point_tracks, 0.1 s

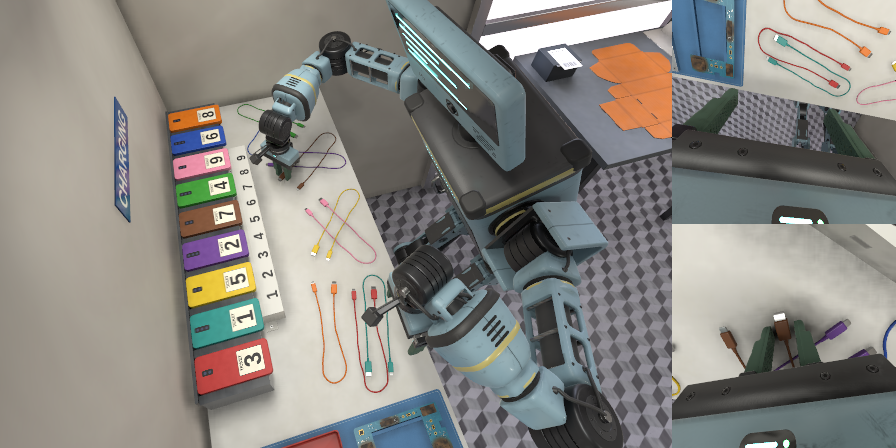R -168 -161 1272, -1 54 84, -83 -48 30, 27. L 132 190 782, 0 54 84, -27 -81 52, 110. Base. Camera 1857, 0 -53 -85
0: (278.2, 146.6, 1.171)
1: (288.2, 176.0, 1.265)
2: (276.8, 169.6, 1.279)
10: (412.2, 295.9, 0.681)
11: (390.8, 289.8, 0.816)
12: (414.2, 351.7, 0.748)
base: (0.000, 0.000, 0.000)

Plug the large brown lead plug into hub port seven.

0: (278.2, 146.8, 1.171)
1: (285.0, 174.4, 1.270)
2: (280.1, 171.6, 1.276)
10: (412.0, 295.9, 0.681)
11: (390.6, 289.7, 0.816)
12: (414.1, 351.6, 0.748)
